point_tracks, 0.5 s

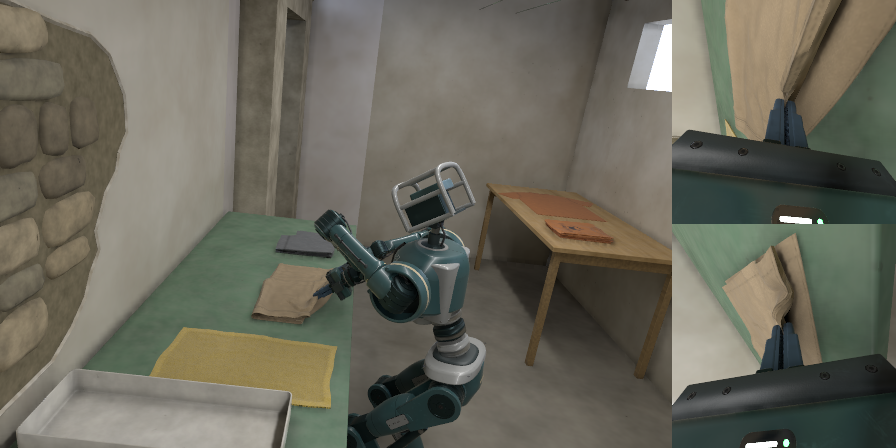R 0 206 2050, -85 49 21, 52 85 11, 2. L -70 269 1843, -85 49 21, 52 84 16, 2. Base. Camera 866, 10 -95 -31
0: (359.6, 258.7, 2.026)
1: (333.5, 270.1, 2.049)
2: (336.3, 274.6, 2.052)
10: (343.4, 279.8, 1.818)
11: (317.8, 297.1, 1.844)
12: (314.7, 292.2, 1.841)
base: (0.000, 0.000, 0.000)

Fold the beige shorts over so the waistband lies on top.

0: (360.5, 258.6, 2.025)
1: (333.4, 268.4, 2.048)
2: (338.2, 276.1, 2.052)
10: (344.1, 279.6, 1.818)
11: (319.6, 298.6, 1.846)
12: (314.1, 290.3, 1.839)
